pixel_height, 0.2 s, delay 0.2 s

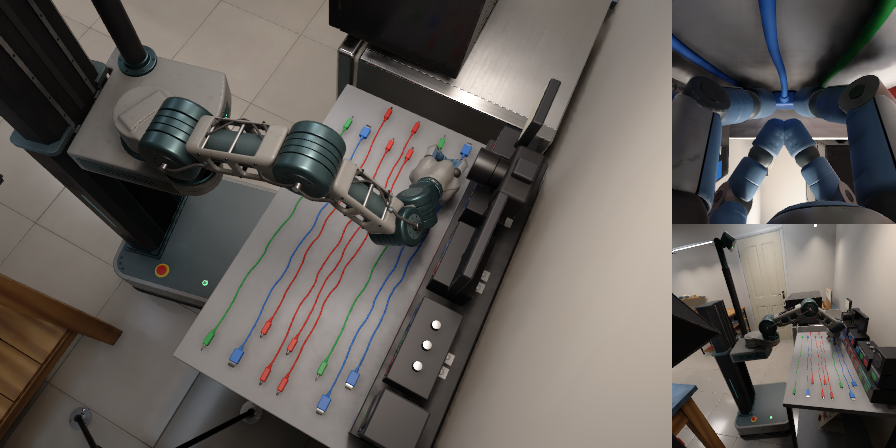R 273 1006 564, 40 59 70, -41 -57 71, 10, tips 0 -21 157, 23 0 157, 0 8 151, -8 0 151. Base. Camera 1035, 2 93 38, 100 -2 0

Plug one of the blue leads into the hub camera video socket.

R450144089500500500490t500536476i450500458m500465469r535500469 B500500500
